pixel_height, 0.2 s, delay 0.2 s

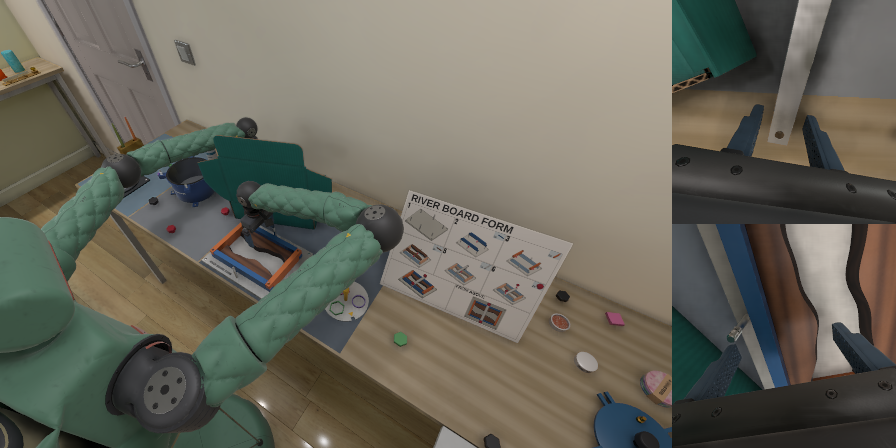R -289 974 811, 0 100 0, -54 0 -84, 105. L -382 999 1243, 0 100 0, -73 0 68, 46. Base. Camera 1039, -1 75 66, 100 1 0

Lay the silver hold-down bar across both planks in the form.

R261233064500500500500 L255167034 B500500500
